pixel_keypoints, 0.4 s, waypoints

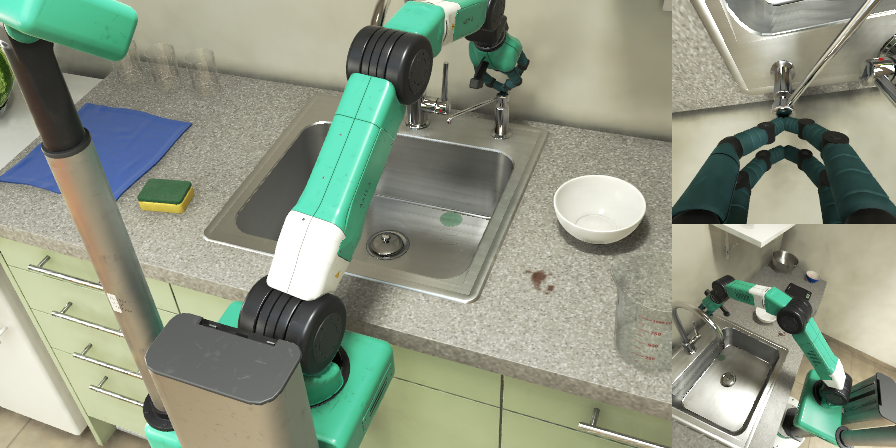R 332 -285 1598, 37 33 87, -84 -28 46, 0, tips 18 -4 146, 18 5 145, -18 4 145, -18 -5 145. Camera 1917, -11 -74 -66

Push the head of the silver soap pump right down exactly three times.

R655227496672277496663274496t501484500i500512500m500513500r500487500
